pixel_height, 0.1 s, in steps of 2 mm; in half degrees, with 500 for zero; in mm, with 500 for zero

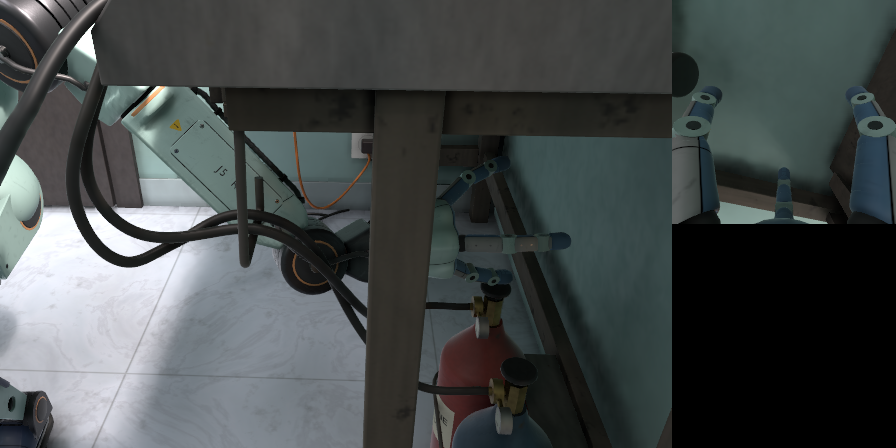R 214 394 638, 97 1 25, 5 -99 -16, 142, tips 0 -82 147, 71 41 147, -71 41 147. Camera 884, 0 52 85, 100 0 0

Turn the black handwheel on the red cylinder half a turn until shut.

R516235239498503504500t500500500i500500500
